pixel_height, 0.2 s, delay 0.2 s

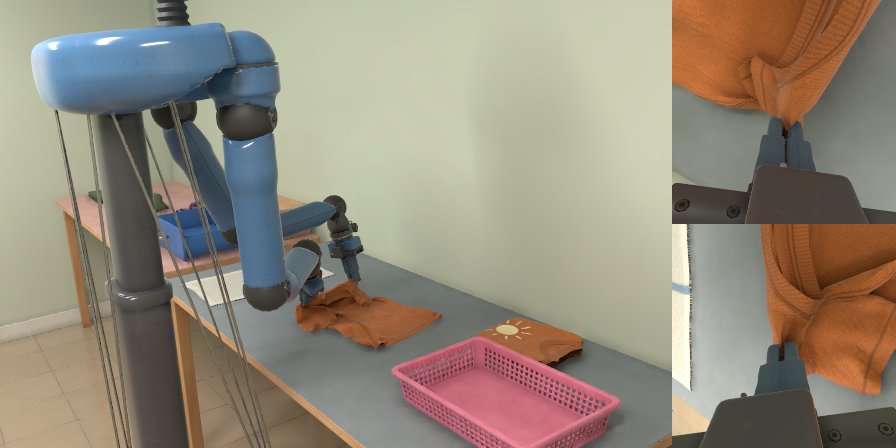R -127 684 1788, -9 78 61, 65 51 -56, 3. L 14 680 1938, 21 98 -4, -79 20 58, 6. Base. Camera 759, -2 25 97, 100 6 0

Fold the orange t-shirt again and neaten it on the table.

R297302051498500500498 L345281053500498503501 B500500500
